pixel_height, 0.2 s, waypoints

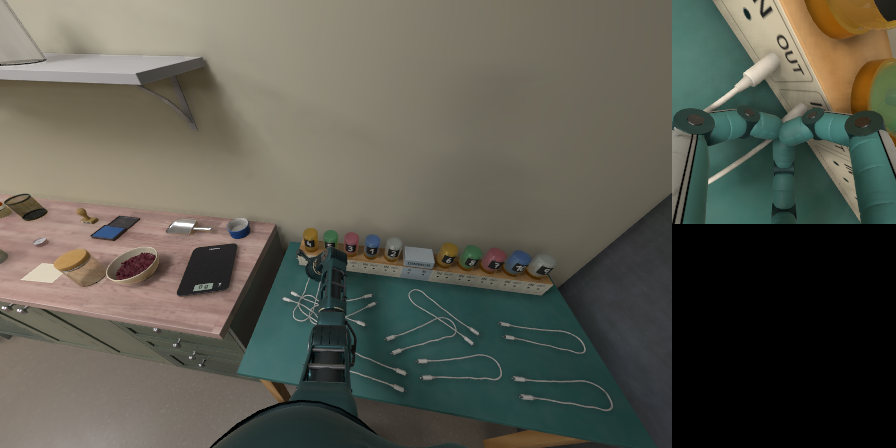R -48 762 566, 9 79 61, 92 -31 26, 0, tips 0 -10 137, 4 2 133, -10 6 137. Base. Head -23 43. Camera 801, 0 68 74, 100 0 0

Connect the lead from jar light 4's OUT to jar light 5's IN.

R323265041501500500516t500522480i479488477m526485471 B500500500
